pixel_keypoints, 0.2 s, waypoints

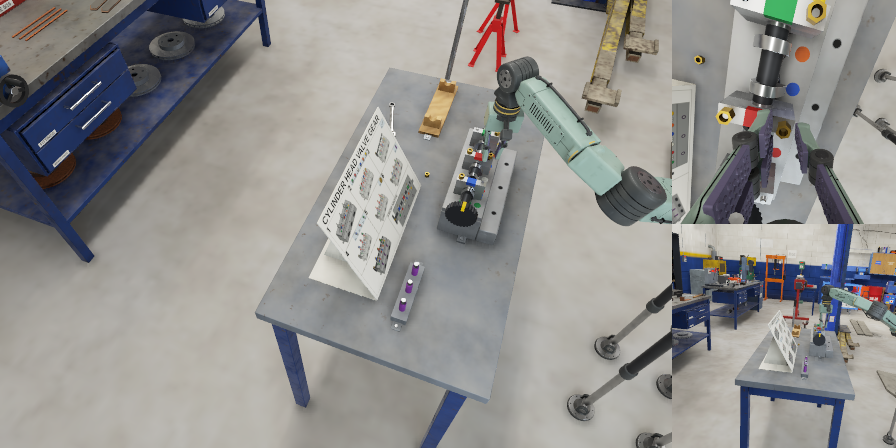R 422 -195 1293, 2 60 80, 99 10 -10, 21. Base. Camera 1107, -3 -60 -80

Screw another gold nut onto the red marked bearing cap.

R665340501647394496661388505 B500500500
